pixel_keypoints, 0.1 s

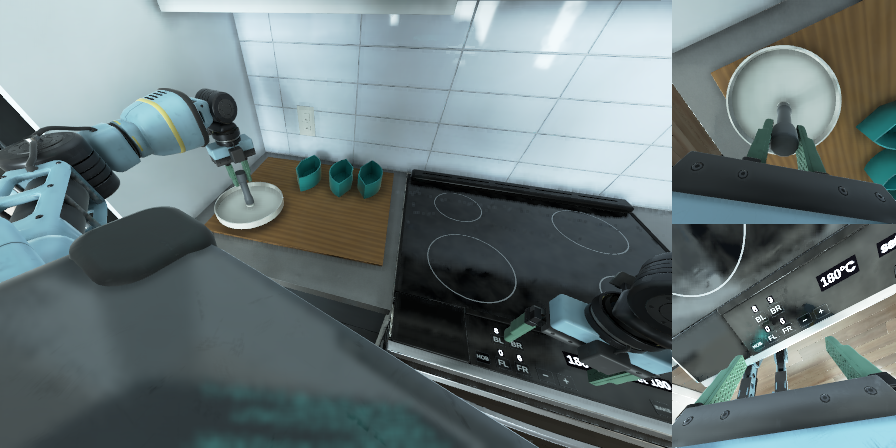R 364 220 379, 0 71 71, 85 37 -37, 110. L -288 -137 688, 0 71 70, 76 -46 46, 30. Base. Head 32 45. Camera 1438, 0 -71 -71

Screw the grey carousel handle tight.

R775652499 L393378503410433489403435518 B500500500 E500500
